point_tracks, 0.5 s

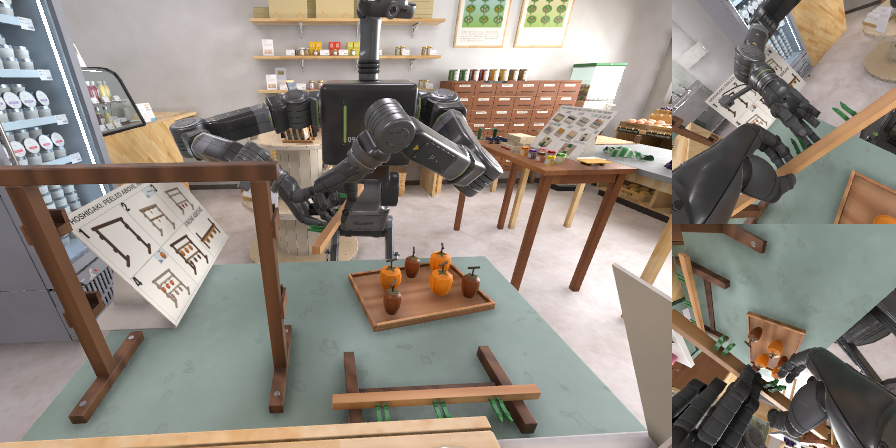R -3 -38 715, 98 3 -18, 5 89 45, 46, tips 15 16 124, 24 77 125, 6 77 125, -10 40 66, -21 39 60. L 3 -16 661, 3 88 48, 94 13 -30, 10, tips 15 -32 124, 24 -58 125, 5 -57 125, -10 -43 56, -22 -42 51. Base. Camera 491, -1 -90 -43
0: (284.4, 205.6, 0.737)
1: (333.0, 193.5, 0.700)
2: (334.5, 219.5, 0.730)
3: (0.015, 0.016, 0.124)
4: (0.024, 0.077, 0.125)
5: (0.006, 0.077, 0.125)
6: (-0.010, 0.040, 0.066)
7: (-0.021, 0.039, 0.060)
10: (334.4, 160.9, 0.604)
11: (342.9, 216.2, 0.657)
12: (329.6, 214.5, 0.666)
13: (0.015, -0.032, 0.124)
14: (0.024, -0.058, 0.125)
15: (0.005, -0.057, 0.125)
16: (-0.010, -0.043, 0.056)
17: (-0.022, -0.042, 0.051)
base: (0.000, 0.000, 0.000)

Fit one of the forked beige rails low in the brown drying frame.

0: (291.9, 205.7, 0.733)
1: (341.2, 193.7, 0.697)
2: (342.4, 219.7, 0.726)
3: (0.015, 0.017, 0.125)
4: (0.023, 0.077, 0.126)
5: (0.006, 0.078, 0.126)
7: (-0.021, 0.040, 0.060)
10: (334.5, 160.9, 0.603)
11: (340.7, 216.0, 0.658)
12: (331.9, 214.8, 0.664)
13: (0.017, -0.059, 0.114)
14: (0.022, -0.047, 0.120)
15: (0.005, -0.043, 0.118)
17: (-0.021, -0.042, 0.051)
